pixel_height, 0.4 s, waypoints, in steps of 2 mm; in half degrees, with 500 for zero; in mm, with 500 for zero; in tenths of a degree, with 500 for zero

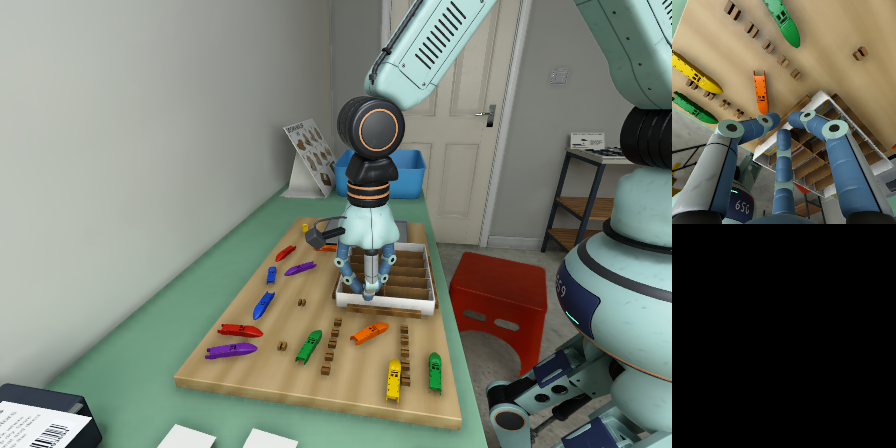R 45 294 434, 1 100 3, -5 -3 100, 12, tips 0 -14 147, 12 7 147, -12 7 147. Base. Camera 1181, -1 39 92, 100 2 0

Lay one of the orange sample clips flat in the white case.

R360301439498573502499t500500500i500500500m500500500 B500500500
